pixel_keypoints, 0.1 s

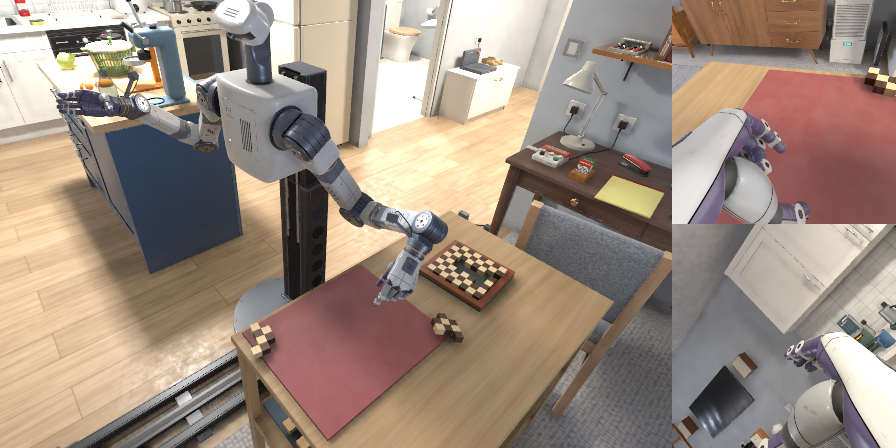R -693 -333 1098, 31 45 -84, -88 -19 -43, 96, tips 15 -12 123, 21 106 124, 4 106 125, -13 107 122, -28 104 102. L 114 184 1064, -50 63 59, 21 -57 79, 37, tips 15 -11 124, 15 -83 126, 6 -44 74, -10 -40 66, -22 -39 59. Base. Camera 883, 5 -80 -60

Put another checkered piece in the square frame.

R260308500275330500227310500 L545573475523595486515620481t500500500i500500500m500500500r500500500l500500500 B500500500
